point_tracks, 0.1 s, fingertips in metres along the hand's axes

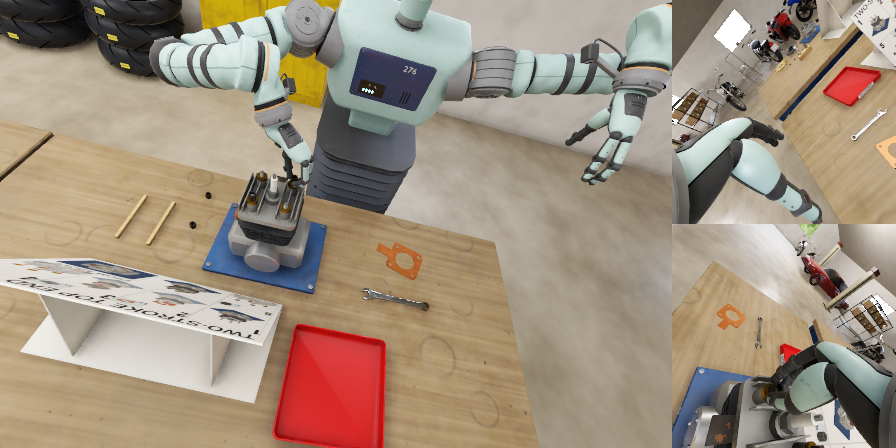R -82 -91 593, -20 58 79, 73 63 -27, 9, tips 13 27 105, 20 49 106, 6 48 106. L 435 -117 535, -20 57 79, 14 -79 60, 81, tips 13 10 103, 18 -89 104, 3 -90 105. Base. Camera 665, 20 -57 -79
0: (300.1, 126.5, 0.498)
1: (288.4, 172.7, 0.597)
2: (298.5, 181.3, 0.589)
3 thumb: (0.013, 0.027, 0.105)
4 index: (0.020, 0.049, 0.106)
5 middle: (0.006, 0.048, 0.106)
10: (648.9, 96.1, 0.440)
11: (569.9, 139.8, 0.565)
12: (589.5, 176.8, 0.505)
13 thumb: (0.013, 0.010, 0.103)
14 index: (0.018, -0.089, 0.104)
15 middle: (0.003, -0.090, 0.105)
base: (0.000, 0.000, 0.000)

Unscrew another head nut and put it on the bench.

0: (300.9, 127.1, 0.498)
1: (289.7, 174.5, 0.595)
2: (297.6, 179.9, 0.591)
3 thumb: (0.014, 0.039, 0.102)
4 index: (0.019, 0.047, 0.104)
5 middle: (0.005, 0.046, 0.104)
10: (649.0, 96.2, 0.440)
11: (570.0, 139.8, 0.565)
12: (589.5, 176.8, 0.505)
